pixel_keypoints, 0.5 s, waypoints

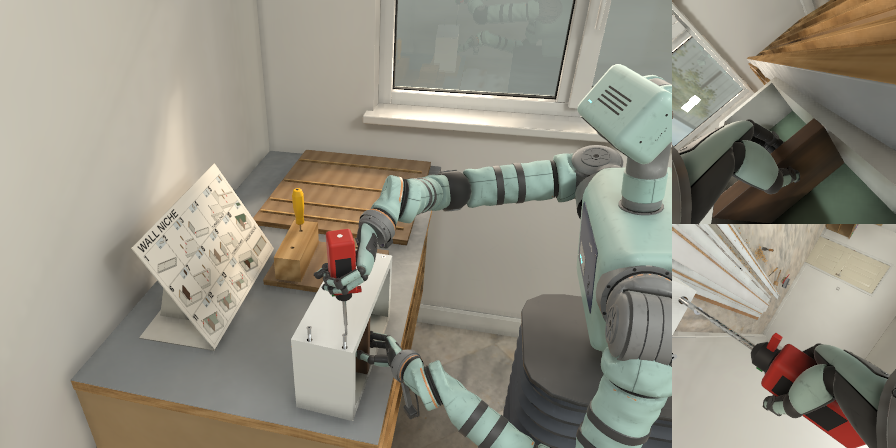R -21 93 923, -91 42 5, 22 57 -79, 12, tips 14 22 106, 18 51 100, 4 41 90. L 43 261 1164, -94 2 33, -28 51 -82, 11, tips 11 -28 104, 19 -52 105, 5 -52 105. Base. Camera 912, -2 -85 -52

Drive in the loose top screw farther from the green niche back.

R551544506484581500486593510t504535488i499480491m501487488 L575691501518692505520681497t509458472i498523488m498521487
